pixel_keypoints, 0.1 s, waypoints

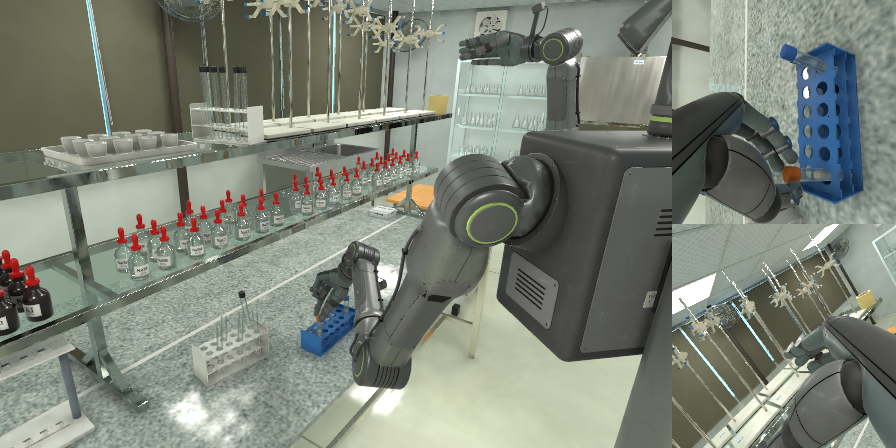R 355 -477 1167, -93 11 34, 23 -54 81, 114, tips 18 -13 147, 25 124 148, 5 125 149, -15 125 145, -33 123 122. L -43 269 1260, -50 87 4, 18 15 -97, 19, tips 18 -37 148, 28 -74 149, 8 -74 149, -11 -48 78, -25 -46 71. Camera 793, 2 -94 -33

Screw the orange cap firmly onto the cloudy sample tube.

R673224500627249500627233500 L514590505487637496485629503t499502500i500498500m500500500r500500500l500500500
